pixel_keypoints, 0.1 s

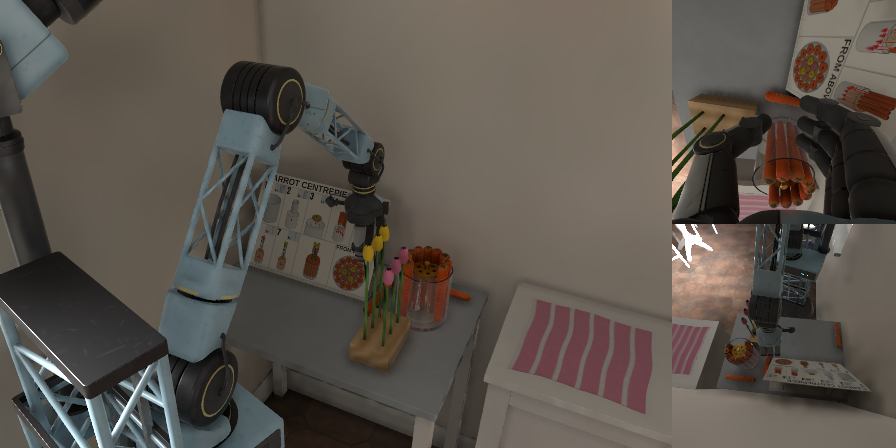R 78 65 1589, 4 83 55, 30 -54 79, 34, tips 0 -29 176, 30 28 178, 0 28 178, -30 29 178. Base. Camera 1806, 2 -86 -51

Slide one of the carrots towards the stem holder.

R527503512524568510530548513t500500500i500500500m500500500r500500501
